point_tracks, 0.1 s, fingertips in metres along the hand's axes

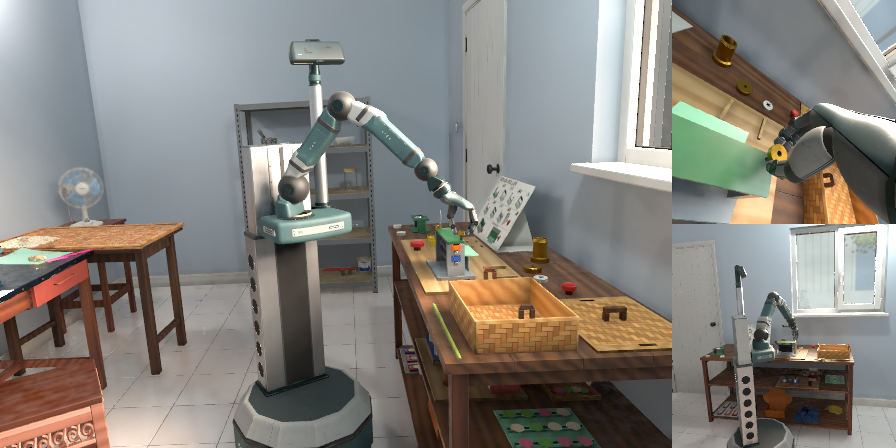R 418 23 1621, 5 98 18, 95 1 -31, 22, tips 16 27 124, 24 64 125, 7 64 125. Base. Camera 543, -5 -98 -20
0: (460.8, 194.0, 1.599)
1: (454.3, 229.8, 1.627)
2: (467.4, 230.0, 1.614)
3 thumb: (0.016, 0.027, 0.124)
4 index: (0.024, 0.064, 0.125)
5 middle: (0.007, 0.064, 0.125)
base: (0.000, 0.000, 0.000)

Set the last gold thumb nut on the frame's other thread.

0: (460.7, 196.1, 1.601)
1: (456.4, 231.8, 1.627)
2: (465.0, 232.0, 1.619)
3 thumb: (0.016, 0.036, 0.122)
4 index: (0.023, 0.060, 0.124)
5 middle: (0.006, 0.059, 0.123)
